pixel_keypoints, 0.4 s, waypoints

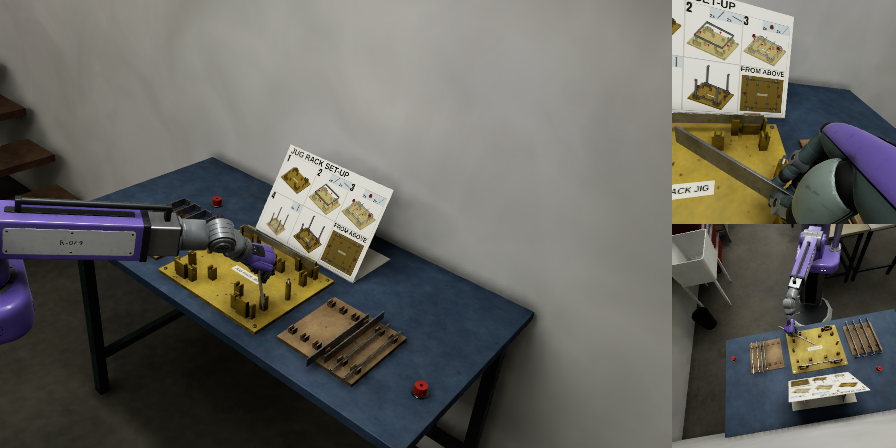R -207 123 1713, -18 59 79, 95 -10 29, 0, tips 15 42 121, 21 56 121, 3 54 123, -12 53 118, -27 53 107. Base. Camera 1105, 9 -86 -50

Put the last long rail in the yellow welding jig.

R400518521387560513394556517t500516493i499490497m501493497r500499500l499501501
